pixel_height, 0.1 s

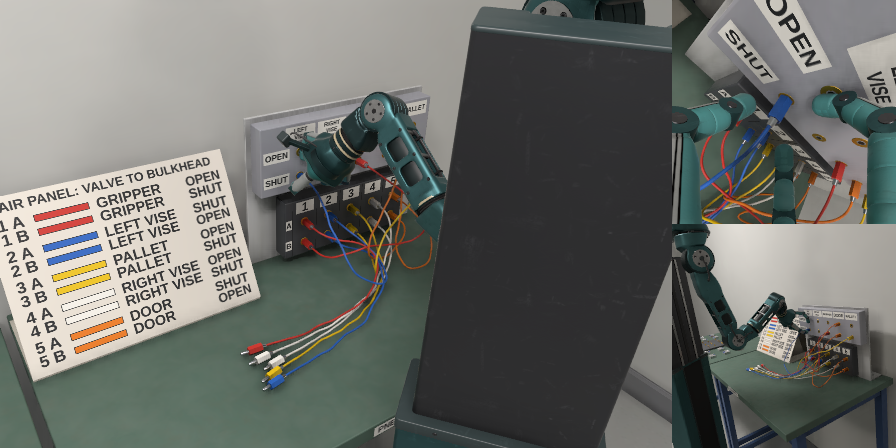R -29 514 1078, -34 62 71, 64 -40 66, 55, tips 0 -36 152, 31 18 151, -30 18 152. Base. Camera 739, 2 50 86, 100 -5 0

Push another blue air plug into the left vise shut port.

R315175237500492499514t500500500i518510500m500500500 B500500500
